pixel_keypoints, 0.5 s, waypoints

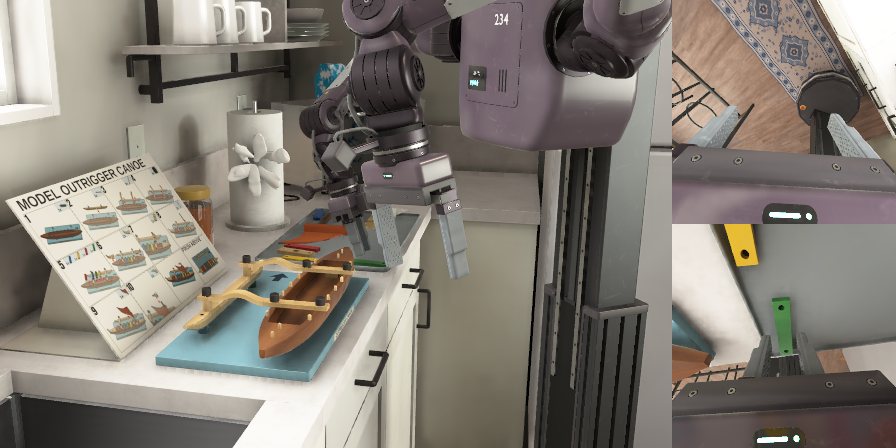R 56 50 1601, 30 95 12, 35 -23 91, 30. L 100 42 860, 22 96 19, -52 -5 86, 110. Base. Camera 487, 0 -97 -25

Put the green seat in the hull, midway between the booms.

R511469501525553502532543502 L565401500553546500623562500 B500500500
